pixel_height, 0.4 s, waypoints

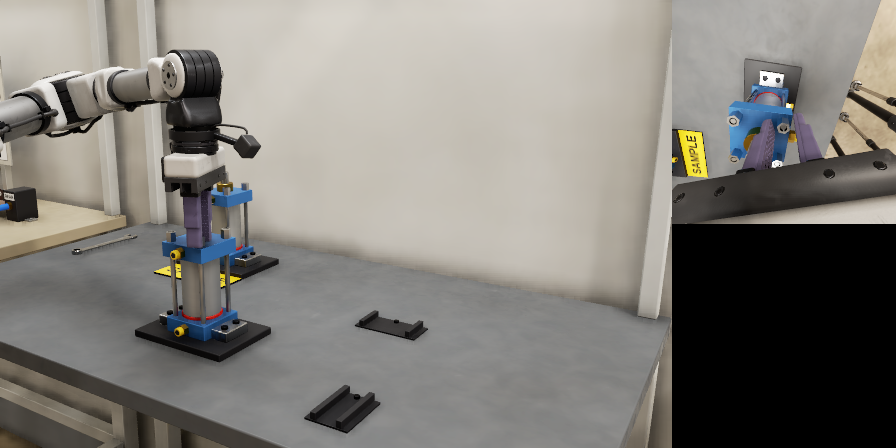R -193 261 943, 0 100 0, -18 -1 -98, 25. Base. Camera 430, 0 25 97, 100 0 0

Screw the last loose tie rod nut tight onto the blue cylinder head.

R198234170500452500493 B500500500
